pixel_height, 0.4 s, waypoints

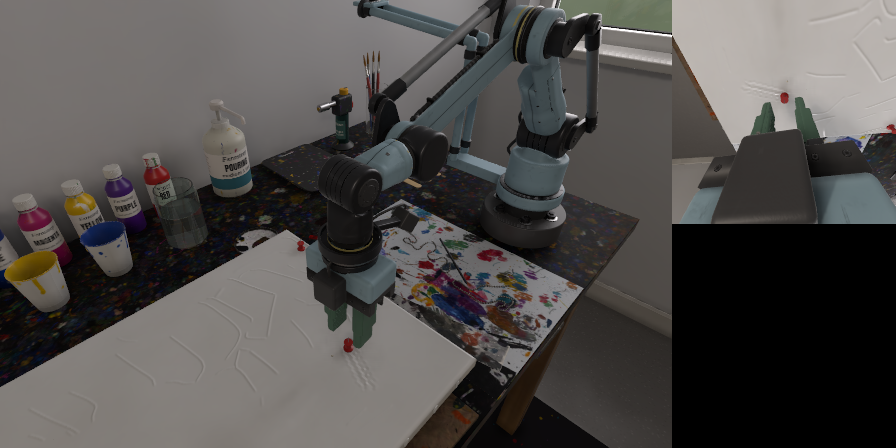R 7 416 340, -1 100 0, -76 -1 65, 32. Camera 517, -2 59 80, 100 3 0

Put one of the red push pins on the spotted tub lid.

R348339073500500499500
